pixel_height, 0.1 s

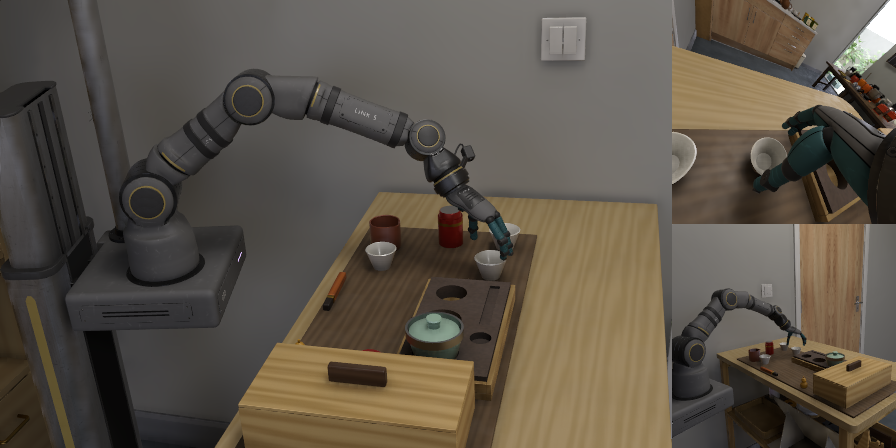R 215 692 1355, 20 97 12, 52 0 -85, 76, tips 13 -5 104, 18 83 105, 3 83 105. Base. Camera 767, -4 42 91, 100 8 0

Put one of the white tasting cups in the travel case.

R489246068500500500501t500500500i500500500m500500500 B500500500
